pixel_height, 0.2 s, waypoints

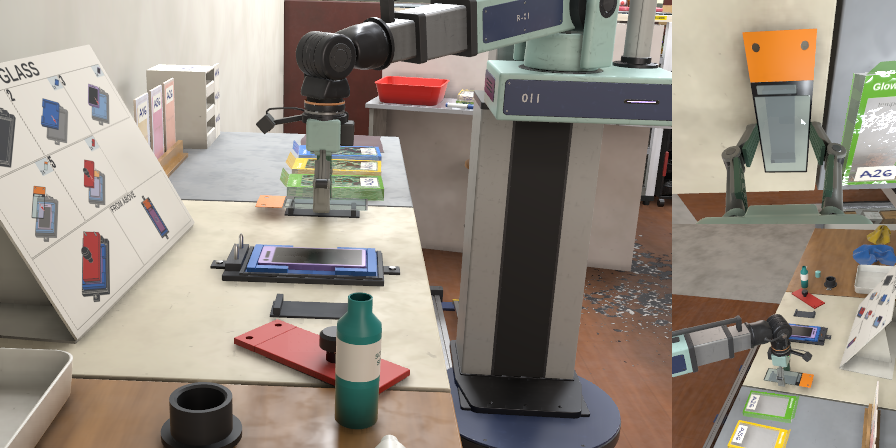R -13 357 1292, 0 100 0, 3 0 100, 63. Camera 381, 1 29 96, 100 -2 0

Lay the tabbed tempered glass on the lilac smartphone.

R322194031500500500495
